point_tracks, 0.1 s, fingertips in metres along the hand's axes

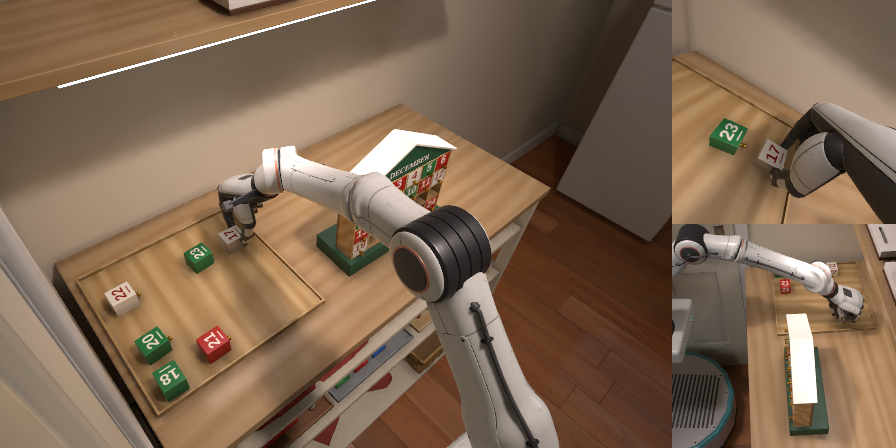R -239 16 1104, -13 74 66, -63 -57 52, 20, tips 22 38 177, 22 97 178, 9 61 102, -14 57 91, -30 56 82. Base. Camera 852, 6 -71 -71
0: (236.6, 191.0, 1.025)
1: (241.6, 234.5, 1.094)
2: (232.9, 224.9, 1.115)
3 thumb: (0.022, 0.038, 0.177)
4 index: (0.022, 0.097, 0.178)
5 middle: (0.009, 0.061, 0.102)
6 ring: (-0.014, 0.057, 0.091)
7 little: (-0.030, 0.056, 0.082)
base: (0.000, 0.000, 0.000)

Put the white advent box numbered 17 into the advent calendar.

0: (236.8, 190.6, 1.025)
1: (240.1, 232.3, 1.097)
2: (234.7, 226.3, 1.110)
3 thumb: (0.024, 0.063, 0.169)
4 index: (0.025, 0.072, 0.171)
5 middle: (0.009, 0.061, 0.097)
6 ring: (-0.015, 0.057, 0.087)
7 little: (-0.029, 0.057, 0.078)
